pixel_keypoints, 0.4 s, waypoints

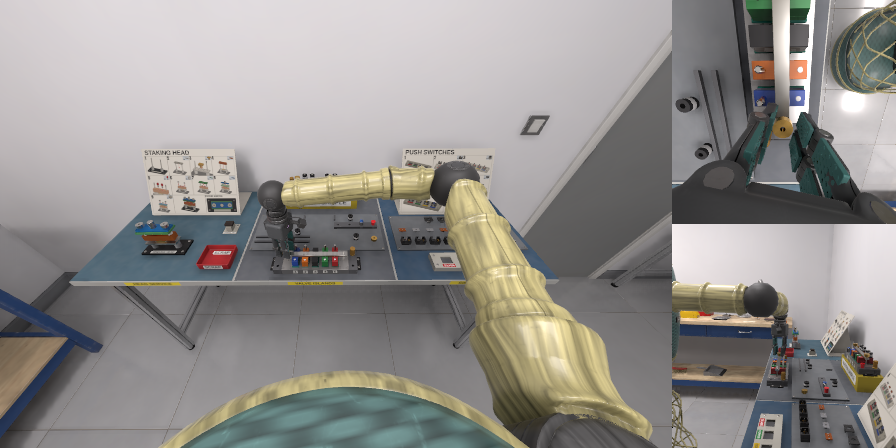R -180 90 794, 0 74 67, -29 64 -71, 28. Head -10 42. Camera 681, 0 -74 -67

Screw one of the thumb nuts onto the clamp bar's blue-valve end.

R443499501452531494447541508
